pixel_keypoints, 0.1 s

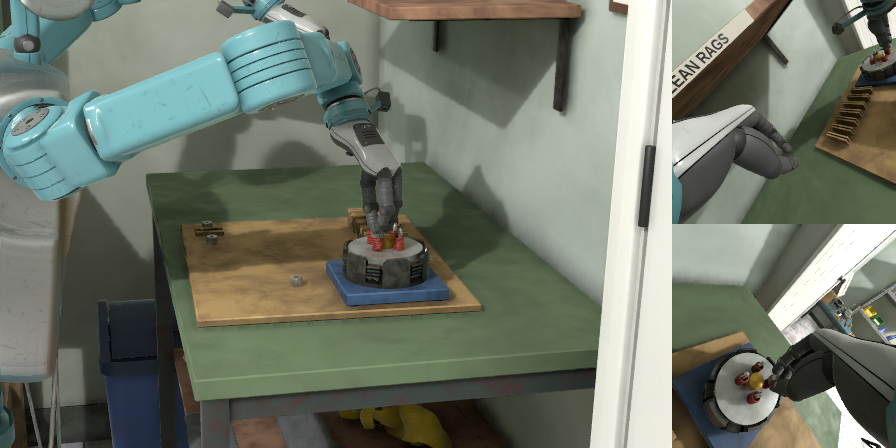R 57 -4 1545, -1 96 29, 48 26 -84, 7, tips 16 36 125, 24 58 126, 7 58 126. L -42 -244 1913, 16 96 24, -95 8 31, 1, tips 16 -35 124, 16 -59 125, 7 -43 74. Base. Camera 561, 1 -96 -29

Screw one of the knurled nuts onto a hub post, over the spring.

R542370501536494499544499503t502505498i499494498m500498499 L463181500468288501482285500t500501500i500500500m500500500 B500500500
